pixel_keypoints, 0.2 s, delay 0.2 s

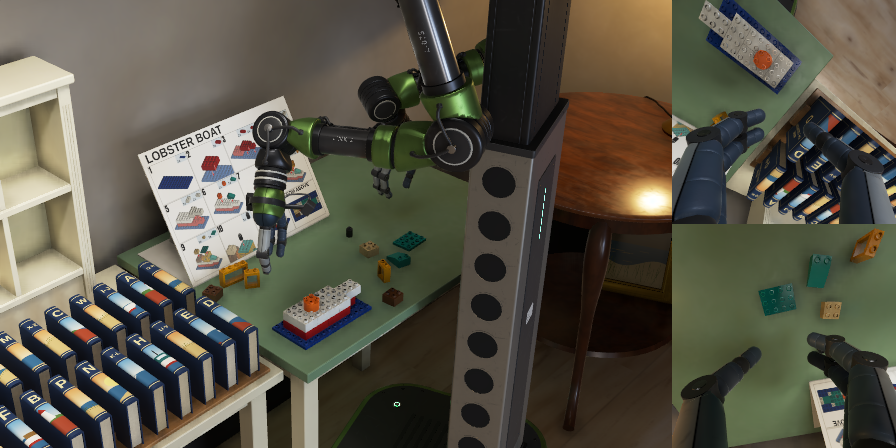R 135 -86 2284, -3 88 47, -74 29 -61, 50, tips 0 -34 146, 12 33 147, -12 33 147. L -124 63 1921, -1 85 52, -19 51 -84, 42, tips 0 30 146, 12 -29 147, -12 -29 147. Base. Camera 1967, 1 -86 -51

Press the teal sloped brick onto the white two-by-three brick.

R559432479573504472551515477t500504499i500497499m500497499 L432465499429561497437533500t500500500i500500500m500500500 B500500500
